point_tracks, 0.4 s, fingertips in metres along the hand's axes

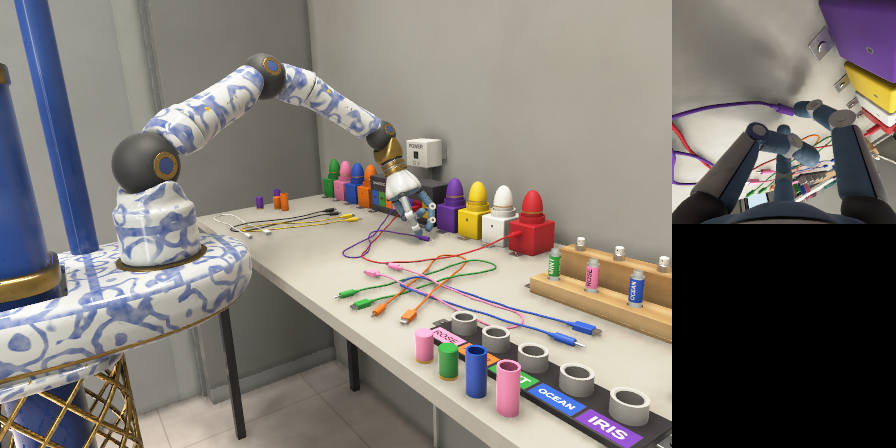R 205 13 1178, 37 93 -7, 60 -29 -75, 31, tips 0 28 102, 18 11 147, -18 10 147. Base. Camera 360, -7 -96 -26
0: (399.9, 183.1, 1.186)
1: (411.2, 231.1, 1.197)
2: (426.3, 225.2, 1.159)
3 thumb: (0.000, 0.028, 0.102)
4 index: (0.018, 0.011, 0.147)
5 middle: (-0.018, 0.010, 0.147)
base: (0.000, 0.000, 0.000)

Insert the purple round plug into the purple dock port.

0: (401.8, 188.5, 1.194)
1: (412.1, 236.5, 1.203)
2: (426.1, 231.1, 1.162)
5 middle: (-0.019, 0.010, 0.147)
